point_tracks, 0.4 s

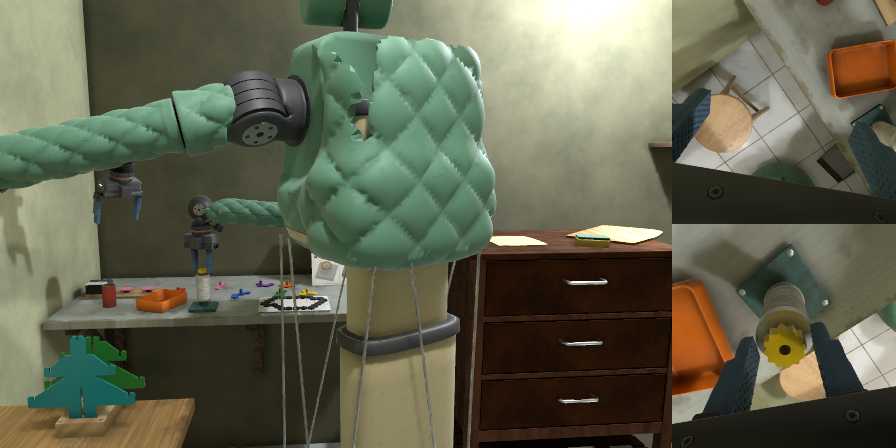R -455 154 1795, 0 99 14, 94 5 -33, 42. L -663 -20 1593, -22 92 33, 66 -11 74, 110. Base. Camera 553, 0 -99 -15
0: (200.2, 233.3, 1.778)
1: (193.8, 267.4, 1.805)
2: (209.4, 268.7, 1.785)
10: (119.4, 178.9, 1.553)
11: (136.2, 214.3, 1.641)
12: (94.4, 218.5, 1.545)
base: (0.000, 0.000, 0.000)

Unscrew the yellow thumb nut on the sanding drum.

0: (200.2, 233.5, 1.778)
1: (198.1, 267.4, 1.807)
2: (205.1, 269.0, 1.783)
10: (119.4, 179.0, 1.553)
11: (136.2, 214.3, 1.641)
12: (94.4, 218.5, 1.545)
